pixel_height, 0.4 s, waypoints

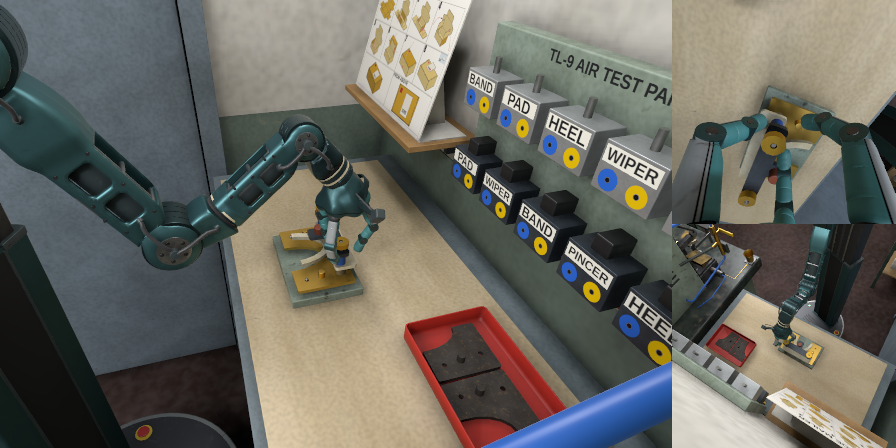R 17 525 676, 0 100 0, -99 0 -16, 48, tips 0 -32 153, 27 16 153, -29 17 153. Base. Camera 655, 1 57 82, 100 -1 0

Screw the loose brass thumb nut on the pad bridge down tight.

R336234130500501500499t500500500i500500500m502499499 B500500500
